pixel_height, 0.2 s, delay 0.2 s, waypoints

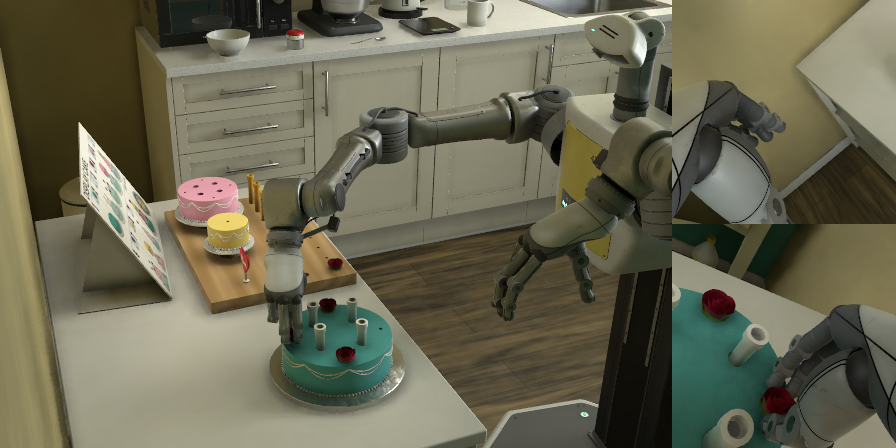R -81 850 1272, 0 100 0, -5 0 -100, 22, tips 15 30 134, 26 67 136, 7 69 135, -11 47 60. L 275 603 979, -1 100 0, 97 1 23, 104, tips 9 10 133, 25 -112 135, 6 -113 135, -11 -113 131. Base. Camera 947, 0 45 89, 100 1 0

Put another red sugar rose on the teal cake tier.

R292330094500499500504t500498500i500502500m500502501r500500500 L543296344500500499500 B500501500
